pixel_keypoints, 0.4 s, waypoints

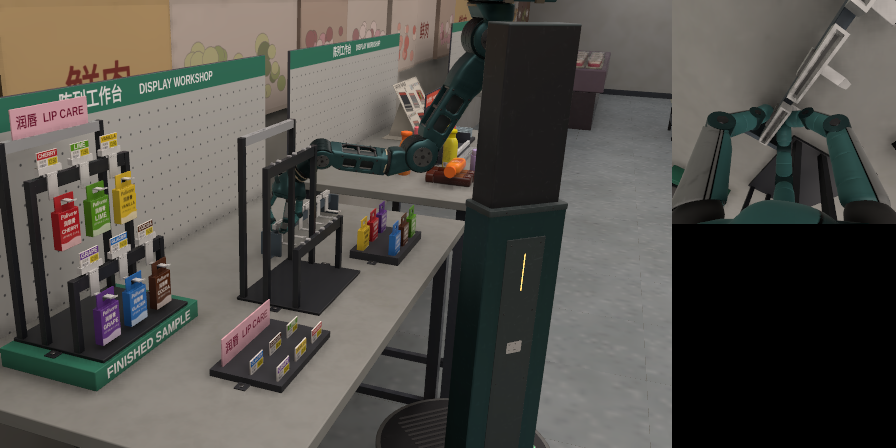R -149 13 1949, -20 94 27, 91 28 -30, 12, tips 0 -23 153, 9 5 147, -9 5 147. Base. Camera 700, 3 -95 -32

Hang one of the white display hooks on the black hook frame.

R454437498443497497450500498t500519492i491495495m509495495 B500500500
